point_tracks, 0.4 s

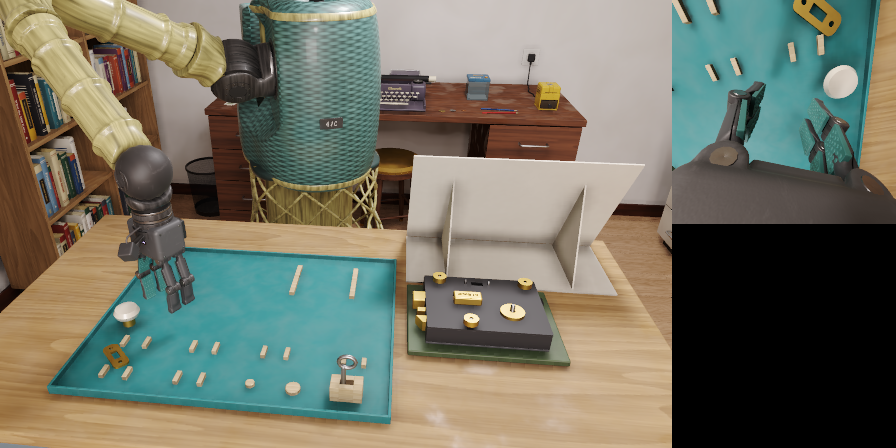R -300 121 964, 1 88 48, -81 -27 52, 57. Base. Camera 641, 0 -88 -48
0: (155.3, 232.3, 0.906)
1: (181.0, 298.3, 0.943)
2: (153.3, 283.7, 0.984)
base: (0.000, 0.000, 0.000)

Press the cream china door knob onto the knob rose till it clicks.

0: (112.9, 233.0, 0.910)
1: (139.0, 298.8, 0.947)
2: (113.0, 283.7, 0.987)
